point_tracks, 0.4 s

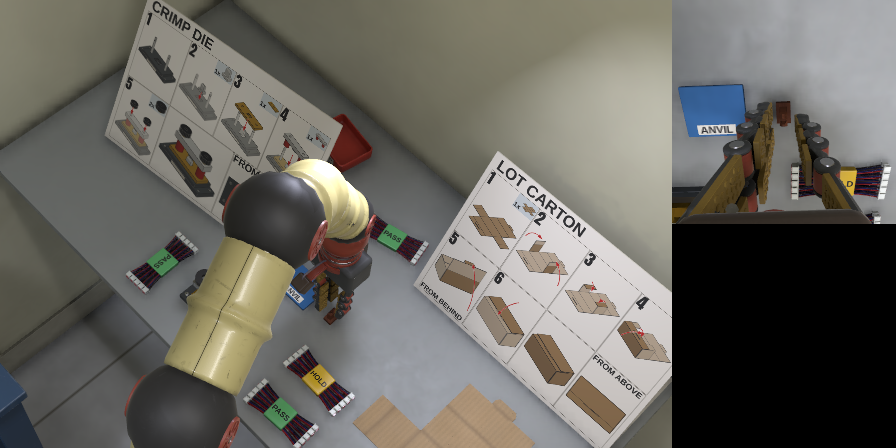R -3 130 1850, -6 52 85, 71 63 -33, 20. Base. Camera 2489, 6 -51 -86
0: (337.9, 266.9, 1.747)
1: (324.6, 294.0, 1.856)
2: (341.8, 309.9, 1.843)
base: (0.000, 0.000, 0.000)

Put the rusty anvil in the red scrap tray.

0: (336.7, 274.4, 1.768)
1: (327.8, 304.6, 1.874)
2: (336.4, 312.5, 1.868)
